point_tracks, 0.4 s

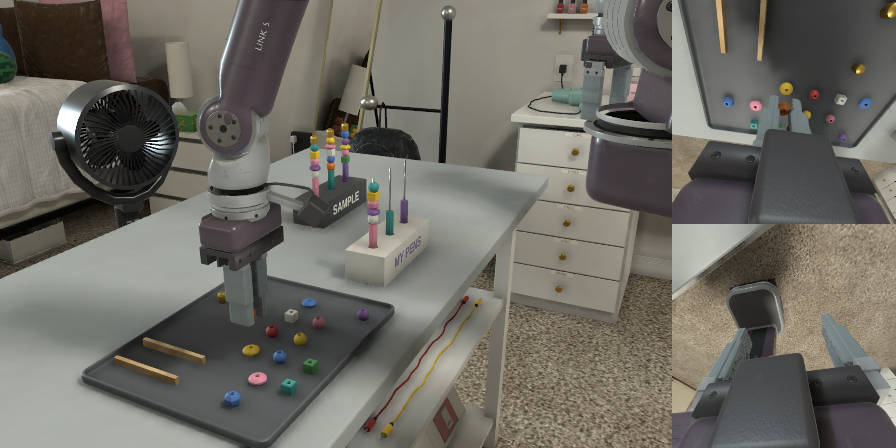R 462 -199 1103, 2 94 35, 72 -25 65, 94. L -103 101 756, 2 94 35, 47 -32 82, 16. Base. Camera 1206, -1 -94 -35
0: (612.7, 35.1, 1.061)
1: (587.9, 112.2, 1.066)
2: (617.7, 103.0, 1.140)
10: (240.1, 212.5, 0.714)
11: (256.1, 301.9, 0.770)
12: (238.5, 314.9, 0.741)
base: (0.000, 0.000, 0.000)

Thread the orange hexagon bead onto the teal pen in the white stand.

0: (612.8, 35.1, 1.062)
1: (587.9, 112.2, 1.067)
2: (617.7, 103.1, 1.141)
10: (283.7, 155.0, 0.764)
11: (295.9, 243.1, 0.820)
12: (281.7, 252.6, 0.792)
